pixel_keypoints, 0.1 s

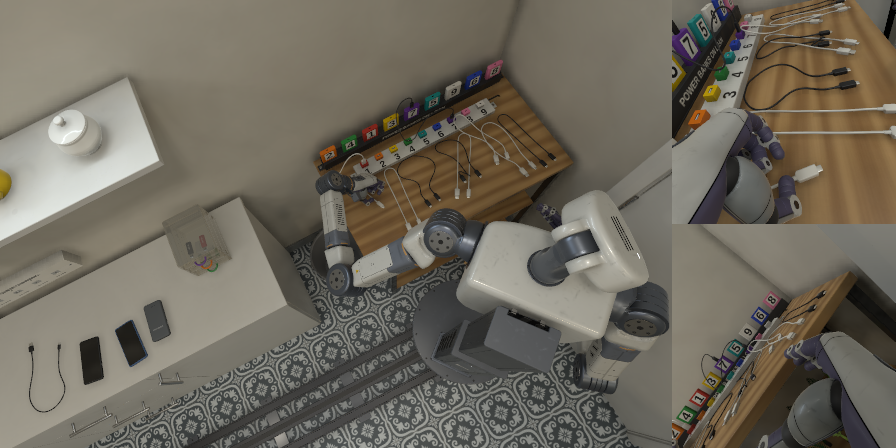R 666 -6 1413, -91 -34 22, 39 -89 23, 96, tips 15 -12 123, 21 106 124, 4 106 125, -13 107 122, -28 104 102. L 143 -92 1512, 42 54 73, -69 71 -13, 9, tips 17 -30 106, 18 -65 108, 6 -43 74, -10 -40 66, -21 -39 60. Base. Camera 2256, -13 -31 -94

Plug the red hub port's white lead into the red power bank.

R736514500r500500500 L526430506537464505541459504t500500500i500500500m500500500r500500500l500500500 B500500500
